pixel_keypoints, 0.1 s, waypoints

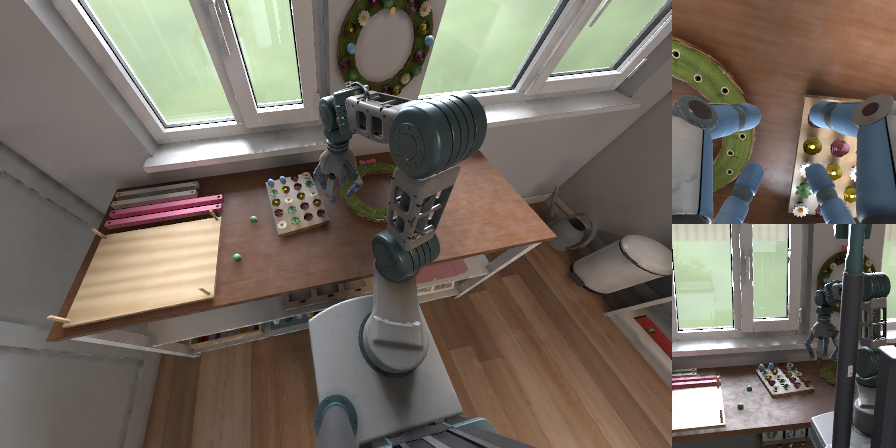R 6 -115 739, 1 57 82, -94 -28 20, 67, tips 0 -42 157, 44 0 158, 0 44 158, -42 0 158. Base. Camera 1490, 0 -57 -82

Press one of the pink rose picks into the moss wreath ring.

R493410521504455521483447516t500501500i496500499m500496499r502500500 B500500500
